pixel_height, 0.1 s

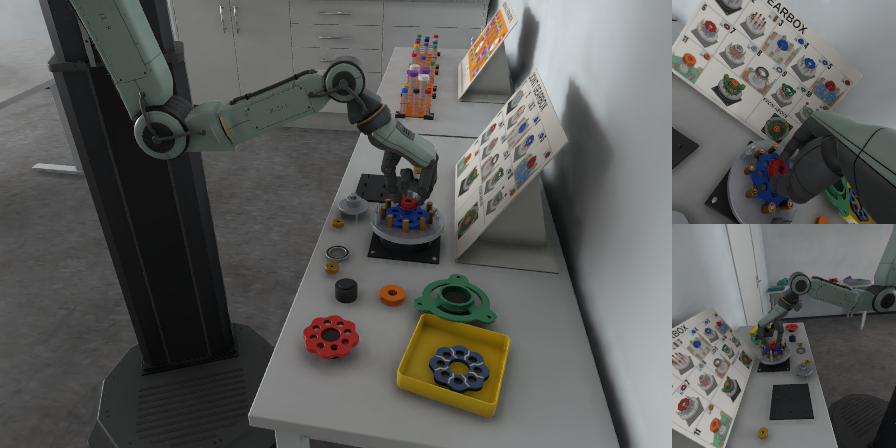R 134 498 868, -1 100 -1, 98 1 -20, 12, tips 20 35 149, 21 80 150, 8 53 85, -14 49 76. Base. Camera 603, -1 54 84, 100 2 0

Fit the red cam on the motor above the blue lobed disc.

R407196103500500500488t500502499i500497499m500500500 B500500500
